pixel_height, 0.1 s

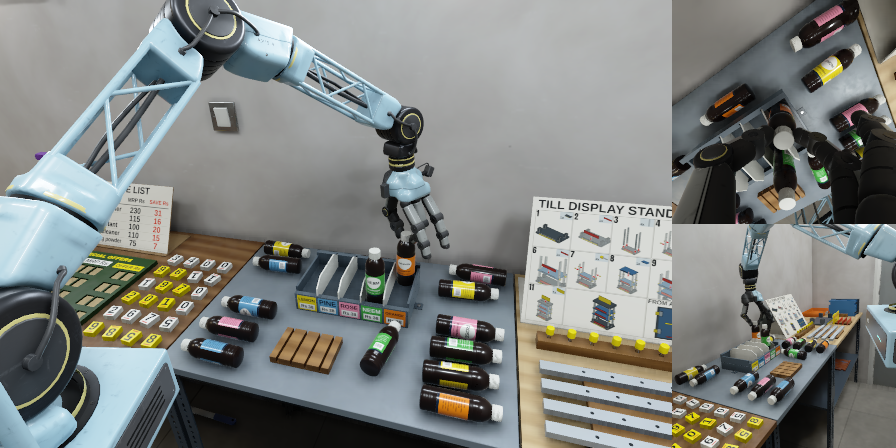R 145 535 940, 8 100 -3, 58 -6 -81, 22, tips 0 -25 176, 30 96 176, 0 21 178, -30 95 176. Base. Camera 717, -3 47 88, 100 6 0

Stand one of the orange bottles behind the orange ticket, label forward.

R406234179500500500501t500499500i500500500m500500500r500500500 B500500500
